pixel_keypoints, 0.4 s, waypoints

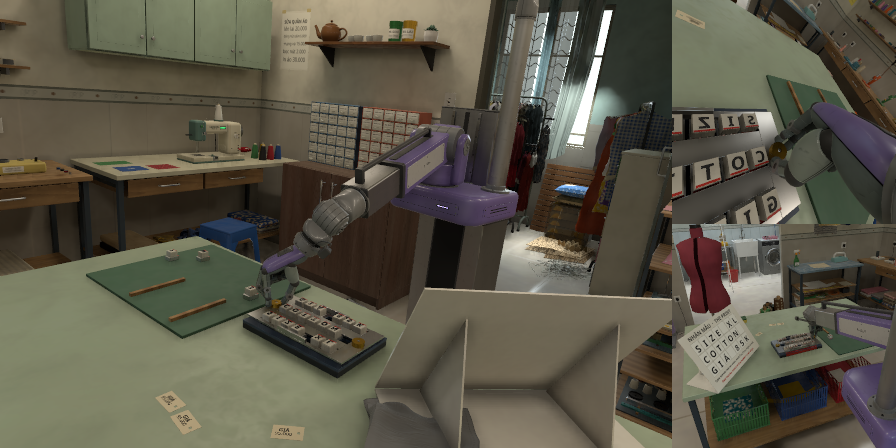R -138 176 1076, -8 96 27, -99 -6 -11, 18, tips 15 30 122, 24 65 123, 6 63 122, -8 28 66, -16 30 56. Base. Camera 518, 8 -96 -27

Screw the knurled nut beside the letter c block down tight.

R442539499448609509430614489t500497500i500505500m500504500r500500500l501500501 B500500500
